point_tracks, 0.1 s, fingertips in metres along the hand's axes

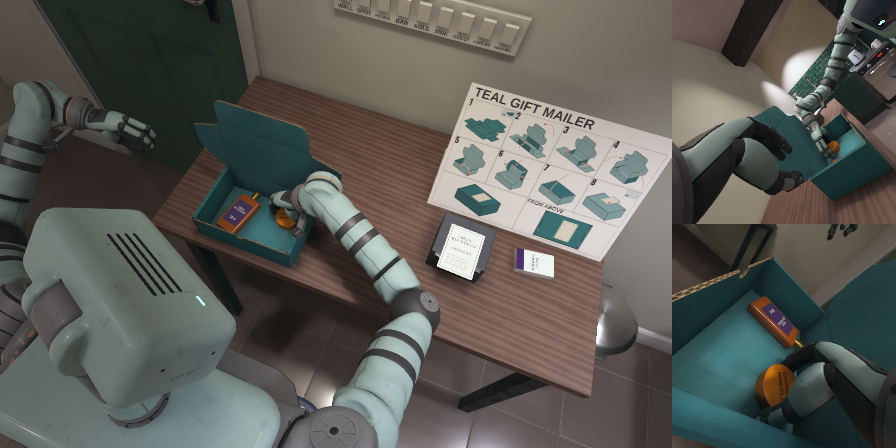R -117 -15 1003, -2 49 87, -79 -54 29, 63, tips 13 2 105, 18 77 106, 3 78 106. L -402 -163 881, 55 47 69, -82 19 54, 26, tips 12 -20 104, 18 -58 105, 3 -58 105. Base. Camera 1686, 2 -49 -87
0: (281.5, 188.6, 0.899)
1: (299.4, 226.3, 0.991)
2: (273.0, 207.8, 1.015)
3 thumb: (0.013, 0.002, 0.105)
4 index: (0.018, 0.077, 0.106)
5 middle: (0.003, 0.078, 0.106)
10: (89.5, 107.6, 0.799)
11: (137.8, 148.4, 0.893)
12: (150.4, 142.1, 0.869)
13 thumb: (0.012, -0.020, 0.104)
14 index: (0.018, -0.058, 0.105)
15 middle: (0.003, -0.058, 0.105)
base: (0.000, 0.000, 0.000)

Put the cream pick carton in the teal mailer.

0: (280.4, 181.0, 0.873)
1: (298.8, 220.4, 0.965)
2: (271.8, 201.5, 0.989)
4 index: (0.018, 0.077, 0.105)
14 index: (0.018, -0.059, 0.105)
